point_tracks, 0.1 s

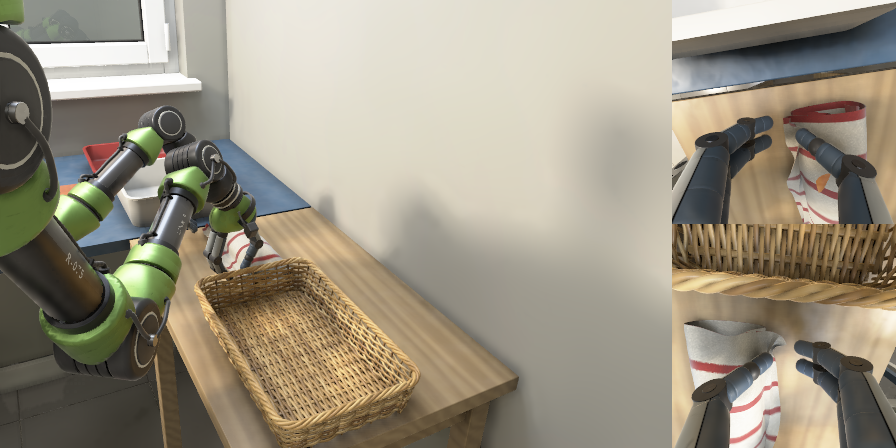R -195 85 1081, -5 90 43, -77 24 -59, 23, tips 0 -21 145, 12 19 146, -12 20 146. L -297 -2 1250, -5 90 43, 96 -7 27, 24, tips 0 21 145, 12 -20 147, -12 -20 147. Base. Camera 1389, 5 -90 -43
0: (232.3, 210.3, 1.029)
1: (243.9, 263.6, 1.094)
2: (224.2, 270.1, 1.069)
3: (0.000, -0.021, 0.145)
4: (0.012, 0.019, 0.146)
5: (-0.012, 0.020, 0.146)
10: (199.3, 171.5, 1.198)
11: (212.2, 221.3, 1.256)
12: (191.8, 222.7, 1.244)
13: (0.000, 0.021, 0.145)
14: (0.012, -0.020, 0.147)
15: (-0.012, -0.020, 0.147)
base: (0.000, 0.000, 0.000)

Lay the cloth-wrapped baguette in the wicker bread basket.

0: (232.2, 194.9, 1.020)
1: (245.1, 249.0, 1.087)
2: (222.5, 256.0, 1.058)
3: (0.000, -0.024, 0.145)
4: (0.012, 0.022, 0.146)
5: (-0.012, 0.023, 0.146)
10: (196.9, 157.7, 1.184)
11: (209.9, 208.8, 1.242)
12: (189.5, 210.1, 1.230)
